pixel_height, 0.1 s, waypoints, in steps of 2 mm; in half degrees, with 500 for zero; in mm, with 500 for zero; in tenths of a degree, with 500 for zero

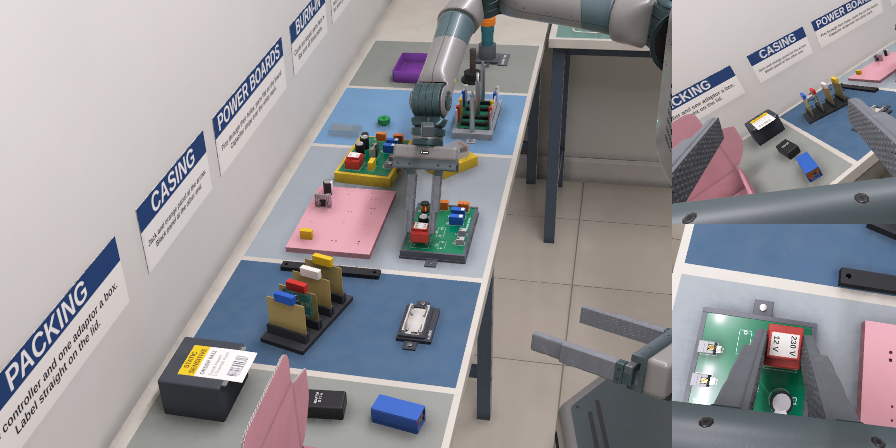R 99 1059 1677, -13 86 -50, -97 0 26, 34. L 253 834 1042, -77 7 64, 63 29 73, 128. Base. Camera 1871, -4 53 85, 100 7 0

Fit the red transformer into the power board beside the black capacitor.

R420230402501501500466 L565329519500500500500 B500500500
